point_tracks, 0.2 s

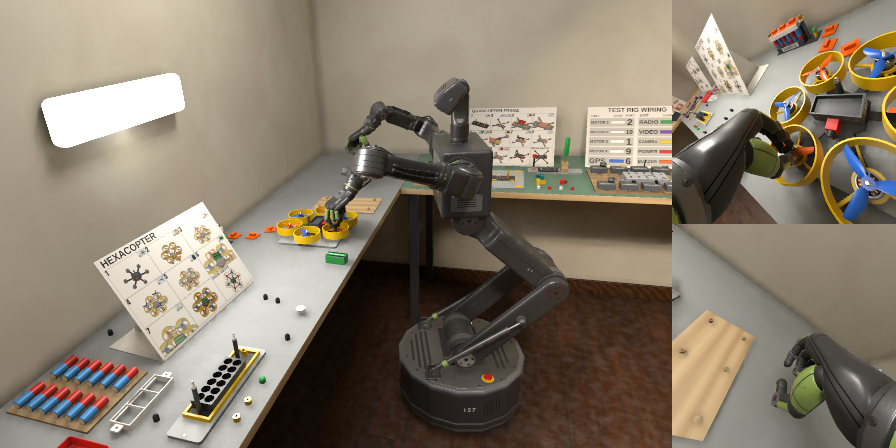R 98 -304 2162, 7 92 39, -91 -10 40, 11, tips 17 29 106, 18 65 108, 6 44 74, -10 40 66, -21 39 59. L -1 2 1791, 3 93 37, 89 -19 41, 4, tips 19 -37 123, 24 -57 125, 6 -56 124, -10 -41 62, -21 -40 56. Base. Camera 1590, -8 -92 -39
0: (355.5, 128.0, 2.115)
1: (360.1, 154.9, 2.156)
2: (353.7, 154.6, 2.168)
3: (0.017, 0.029, 0.106)
4: (0.018, 0.065, 0.108)
5: (0.006, 0.044, 0.074)
6: (-0.010, 0.040, 0.066)
7: (-0.021, 0.039, 0.059)
10: (333.9, 192.7, 1.747)
11: (337.7, 223.0, 1.796)
12: (331.9, 224.3, 1.786)
13: (0.019, -0.037, 0.123)
14: (0.024, -0.057, 0.125)
15: (0.006, -0.056, 0.124)
16: (-0.010, -0.041, 0.062)
17: (-0.021, -0.040, 0.056)
base: (0.000, 0.000, 0.000)

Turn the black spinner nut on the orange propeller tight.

0: (355.5, 127.9, 2.114)
1: (360.0, 154.9, 2.155)
2: (353.7, 154.6, 2.167)
4: (0.017, 0.065, 0.108)
5: (0.006, 0.044, 0.073)
10: (333.7, 193.1, 1.741)
11: (337.1, 223.8, 1.788)
12: (331.7, 223.8, 1.789)
13: (0.019, -0.048, 0.120)
14: (0.022, -0.051, 0.123)
15: (0.006, -0.053, 0.122)
16: (-0.010, -0.041, 0.060)
17: (-0.021, -0.040, 0.054)
